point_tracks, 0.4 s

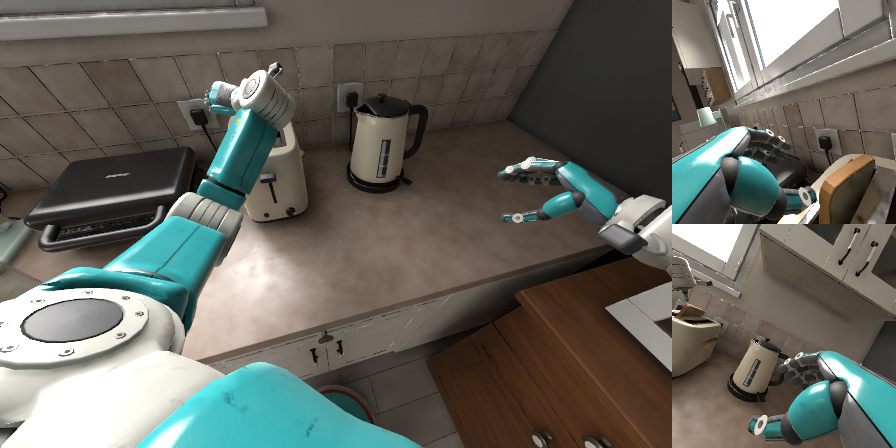R 216 -36 280, -52 10 85, 8 -98 17, 45, tips 10 3 82, 14 58 83, 3 58 83, -8 59 80, -18 57 72. L -202 -234 439, -25 -15 96, 90 32 29, 38, tips 10 -7 82, 14 -55 83, 3 -54 83, -9 -55 81, -18 -56 73. Camera 453, 0 -64 -76
0: (684.7, 163.0, 0.178)
1: (508.9, 220.0, 0.275)
2: (506.5, 169.8, 0.286)
3: (0.010, 0.003, 0.082)
4: (0.014, 0.058, 0.083)
5: (0.003, 0.058, 0.083)
6: (-0.008, 0.059, 0.080)
7: (-0.018, 0.057, 0.072)
10: (216.2, 74.4, 0.325)
11: (247.0, 110.6, 0.448)
12: (216.6, 96.6, 0.431)
13: (0.010, -0.007, 0.082)
14: (0.014, -0.055, 0.083)
15: (0.003, -0.054, 0.083)
16: (-0.009, -0.055, 0.081)
17: (-0.018, -0.056, 0.073)

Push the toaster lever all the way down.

0: (684.5, 162.6, 0.178)
1: (508.8, 219.7, 0.275)
2: (506.5, 169.6, 0.286)
3: (0.010, 0.004, 0.082)
5: (0.003, 0.059, 0.083)
6: (-0.008, 0.059, 0.081)
7: (-0.019, 0.059, 0.072)
10: (222.1, 90.8, 0.300)
11: (254.3, 129.4, 0.423)
12: (227.4, 107.8, 0.409)
17: (-0.018, -0.056, 0.072)
